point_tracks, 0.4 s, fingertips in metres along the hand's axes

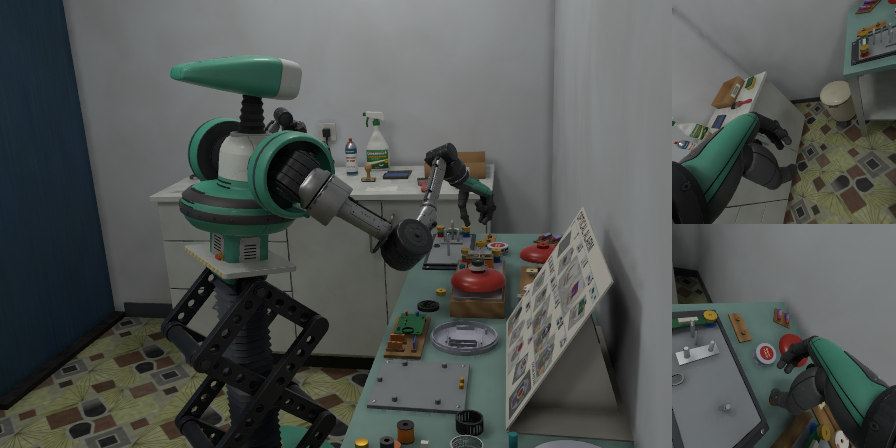R 379 -10 1873, 7 96 28, 94 -16 31, 31, tips 15 23 124, 24 69 125, 6 70 125, -10 40 66, -21 39 59. L -52 -164 2239, 7 96 28, -90 18 -40, 30, tips 15 -24 125, 24 -69 126, 6 -69 125, -10 -41 66, -21 -39 59. Base. Camera 648, -7 -96 -28
0: (473.6, 176.3, 1.839)
1: (466.1, 220.8, 1.865)
2: (482.6, 217.7, 1.881)
3 thumb: (0.015, 0.023, 0.124)
4 index: (0.024, 0.069, 0.125)
5 middle: (0.006, 0.070, 0.125)
6 ring: (-0.010, 0.040, 0.066)
7 little: (-0.021, 0.039, 0.059)
10: (316.2, 135.8, 2.205)
11: (312.0, 173.6, 2.229)
12: (326.0, 171.3, 2.249)
13 thumb: (0.015, -0.024, 0.125)
14 index: (0.024, -0.069, 0.126)
15 middle: (0.006, -0.069, 0.125)
16 ring: (-0.010, -0.041, 0.066)
17 little: (-0.021, -0.039, 0.059)
base: (0.000, 0.000, 0.000)

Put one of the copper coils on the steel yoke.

0: (483.4, 187.9, 1.803)
1: (476.4, 233.7, 1.823)
2: (491.0, 229.5, 1.849)
4 index: (0.024, 0.071, 0.126)
6 ring: (-0.009, 0.040, 0.066)
7 little: (-0.021, 0.038, 0.059)
10: (316.3, 135.8, 2.205)
11: (312.0, 173.6, 2.228)
12: (326.0, 171.3, 2.248)
15 middle: (0.006, -0.069, 0.126)
16 ring: (-0.010, -0.041, 0.065)
